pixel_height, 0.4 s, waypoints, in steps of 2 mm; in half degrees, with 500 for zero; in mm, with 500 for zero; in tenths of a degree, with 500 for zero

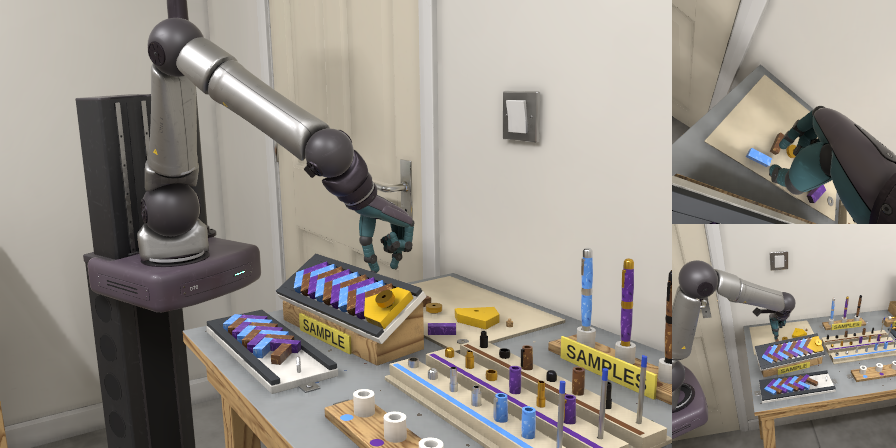R 70 342 1196, -1 100 2, 85 0 52, 13, tips 15 27 124, 15 67 126, 6 43 74, -10 40 66, -21 39 59. Base. Camera 1295, -1 22 98, 100 4 0

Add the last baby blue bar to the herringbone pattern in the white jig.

R388289450498495499501t500500500i500500500m500500499r500500500l500500500 B500500500
